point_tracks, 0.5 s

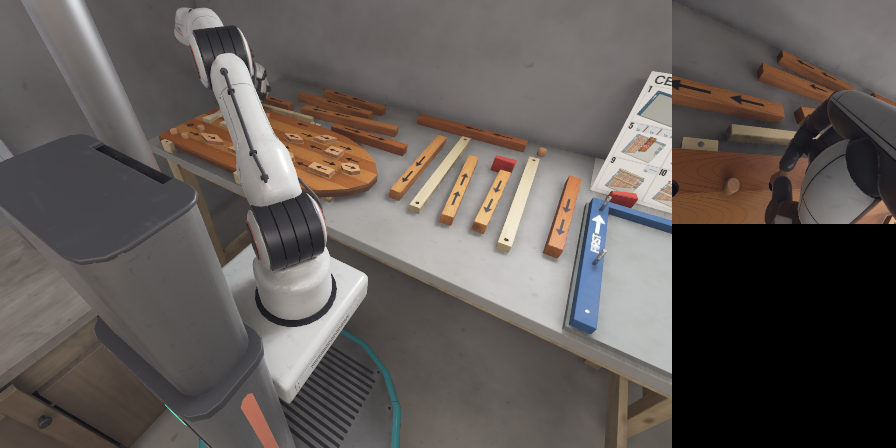R -286 -413 1151, 2 73 68, 89 -32 32, 0, tips 25 51 155, 26 82 157, 9 64 89, -14 61 80, -32 59 72. Base. Camera 1409, -1 -73 -69
0: (246.0, 68.5, 1.069)
1: (250.0, 105.2, 1.148)
2: (255.7, 104.0, 1.154)
3: (0.025, 0.051, 0.155)
4: (0.026, 0.082, 0.157)
5: (0.009, 0.064, 0.089)
6: (-0.014, 0.061, 0.080)
7: (-0.032, 0.059, 0.072)
base: (0.000, 0.000, 0.000)

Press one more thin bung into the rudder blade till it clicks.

0: (246.3, 69.3, 1.072)
1: (250.0, 105.8, 1.151)
2: (255.7, 104.7, 1.158)
3: (0.026, 0.056, 0.153)
4: (0.026, 0.077, 0.154)
6: (-0.015, 0.061, 0.080)
7: (-0.031, 0.059, 0.073)
